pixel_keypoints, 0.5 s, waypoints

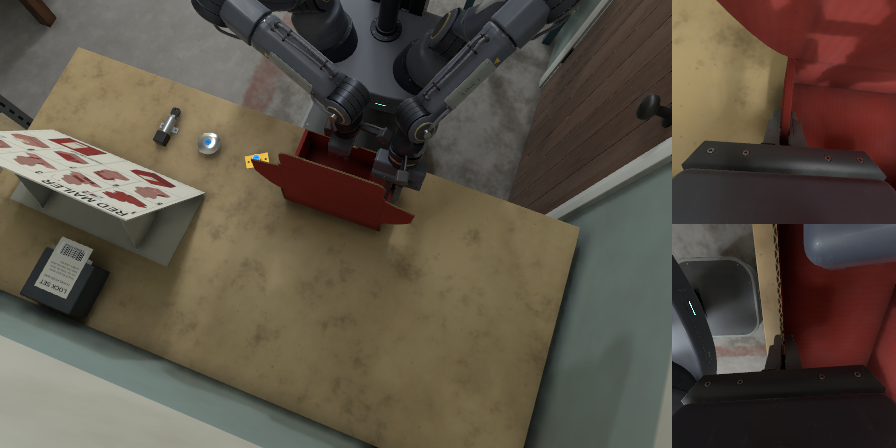R 20 -177 1098, -1 26 97, -31 92 -25, 3. L 120 -52 1064, -17 68 72, -95 -31 7, 9. Base. Camera 1049, 1 -26 -97

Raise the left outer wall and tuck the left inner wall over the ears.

R510353503509383502507392504 L562410510545469508554472508 B500500500
